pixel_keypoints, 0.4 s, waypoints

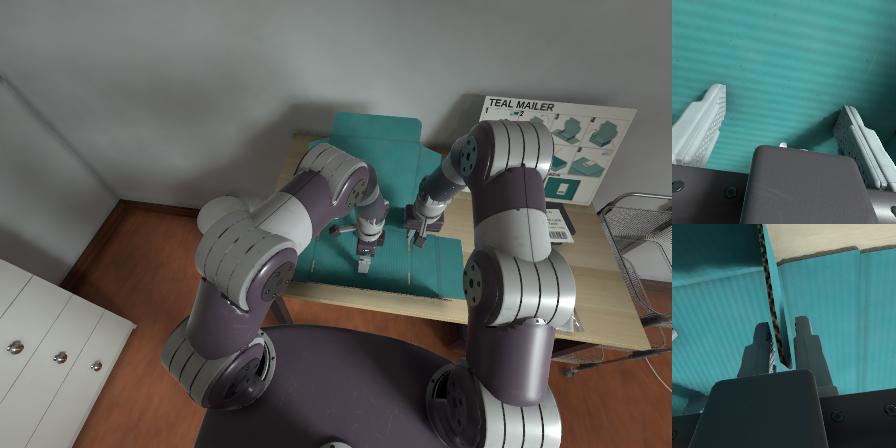R 226 32 855, 1 48 88, 99 11 -7, 20. L 83 87 876, 0 55 83, -13 83 -55, 93. Base. Camera 1534, 0 -55 -83

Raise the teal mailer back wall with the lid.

R588469505572503503583504503 L531512508524572504529518510 B500500500
